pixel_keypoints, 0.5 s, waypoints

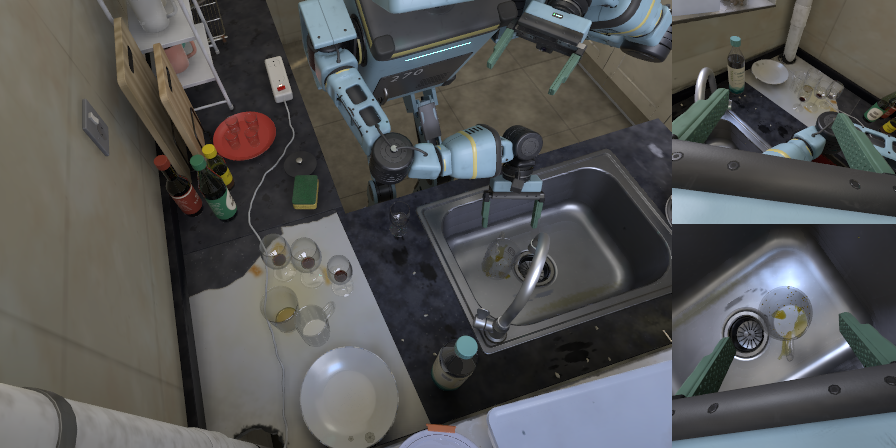R 441 -4 1108, 4 89 45, -99 -1 12, 110. L 339 -273 790, -55 83 1, -78 -52 36, 110. Camera 1814, -8 -50 -86

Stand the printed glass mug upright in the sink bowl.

R683399467702470469649469469 L721192500
